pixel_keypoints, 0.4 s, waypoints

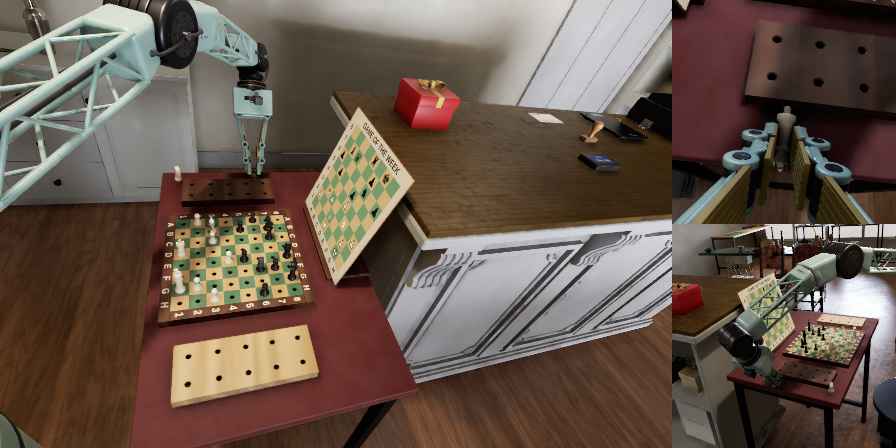R -271 -186 1106, -2 98 17, -95 4 -32, 15. Base. Camera 662, 19 -74 -65

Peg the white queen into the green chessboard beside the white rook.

R416349484422406484414406487 B500500500
